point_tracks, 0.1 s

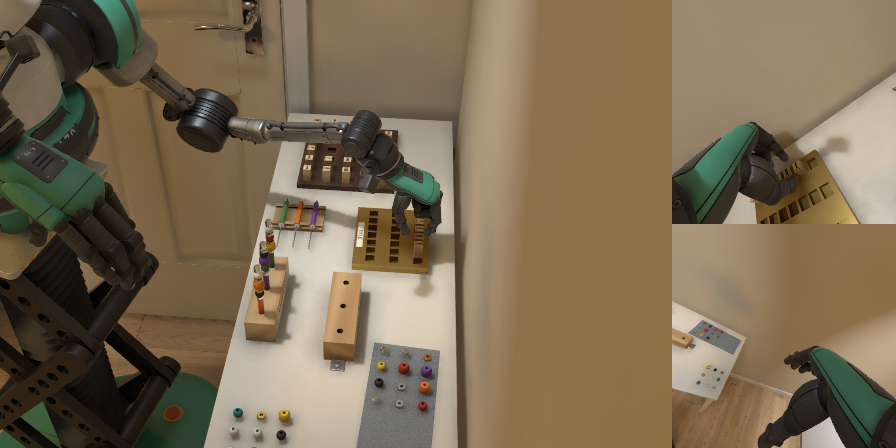R -253 26 812, 0 75 67, 95 21 -23, 96, tips 15 -12 123, 21 106 124, 4 106 125, -13 107 122, -28 104 102. L 146 10 1443, 1 75 66, -100 -6 7, 12, tips 15 -28 125, 15 -66 125, 7 -44 68, -10 -40 62, -22 -39 56. Base. Camera 1036, 0 -75 -66
0: (60.6, 153.5, 0.732)
1: (38.0, 235.9, 0.825)
2: (138.0, 260.6, 0.799)
3: (0.015, -0.012, 0.123)
4: (0.021, 0.106, 0.124)
5: (0.004, 0.106, 0.125)
6: (-0.013, 0.107, 0.122)
7: (-0.028, 0.104, 0.102)
10: (420.0, 176.6, 1.363)
11: (406.8, 228.1, 1.444)
12: (424.8, 229.1, 1.442)
13: (0.015, -0.028, 0.125)
14: (0.015, -0.066, 0.125)
15: (0.007, -0.044, 0.068)
16: (-0.010, -0.040, 0.062)
17: (-0.022, -0.039, 0.056)
base: (0.000, 0.000, 0.000)

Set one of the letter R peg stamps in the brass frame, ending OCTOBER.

0: (60.3, 152.9, 0.732)
1: (37.7, 235.4, 0.826)
2: (137.7, 260.1, 0.799)
10: (404.7, 157.1, 1.378)
11: (392.7, 209.2, 1.459)
12: (409.8, 210.2, 1.457)
13: (0.015, -0.028, 0.124)
14: (0.015, -0.065, 0.125)
15: (0.006, -0.043, 0.074)
16: (-0.010, -0.040, 0.063)
17: (-0.021, -0.038, 0.058)
